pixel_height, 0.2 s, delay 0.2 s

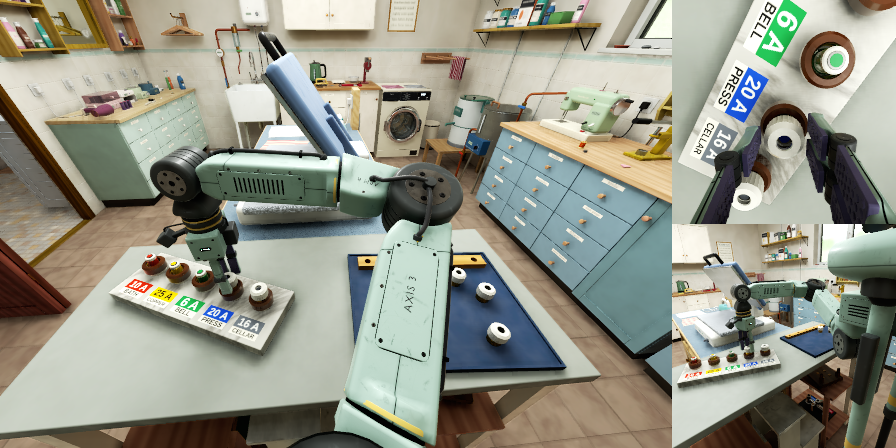R -238 413 355, 0 100 0, -22 0 98, 43. Base. Camera 504, 0 60 80, 100 0 0

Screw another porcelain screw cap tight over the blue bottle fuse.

R226276091500409500499 B500500500
